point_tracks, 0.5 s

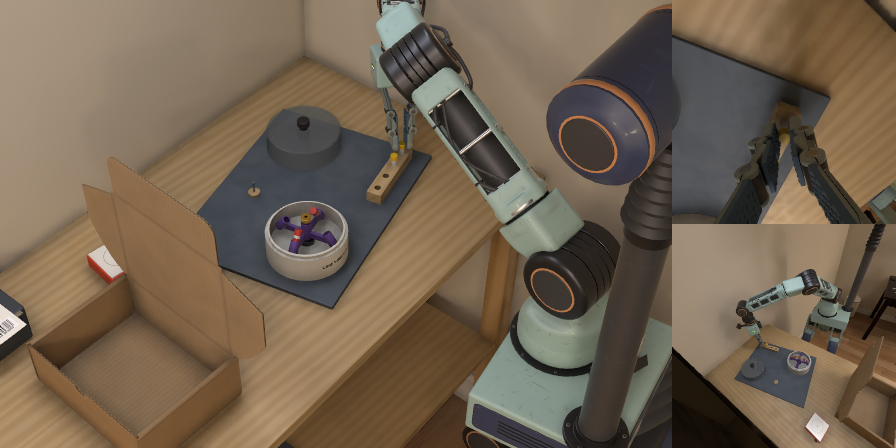R 120 -160 2067, 5 82 57, 98 -15 12, 12. Base. Camera 1418, -1 -71 -71
0: (398.9, 78.5, 1.998)
1: (391.7, 137.7, 2.066)
2: (408.7, 135.2, 2.069)
base: (0.000, 0.000, 0.000)

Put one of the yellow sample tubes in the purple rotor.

0: (388.7, 62.8, 1.929)
1: (382.4, 122.2, 2.002)
2: (397.6, 118.9, 2.008)
